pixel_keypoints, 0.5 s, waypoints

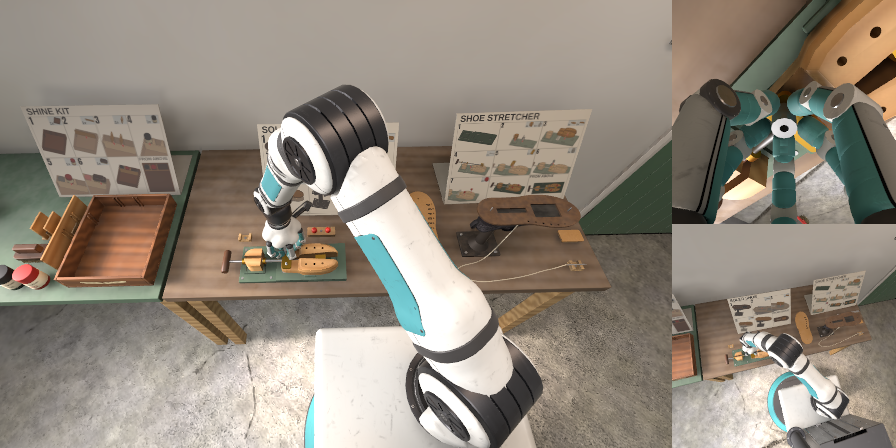R -146 73 964, 0 54 84, -13 83 -54, 21, tips 0 -19 146, 17 -6 147, 11 15 146, -11 15 147, -18 -6 147. Base. Camera 917, 0 -54 -84

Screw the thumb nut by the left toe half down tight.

R444503499452530494449539505t500507500i494502499m498497500r503495499l506502499
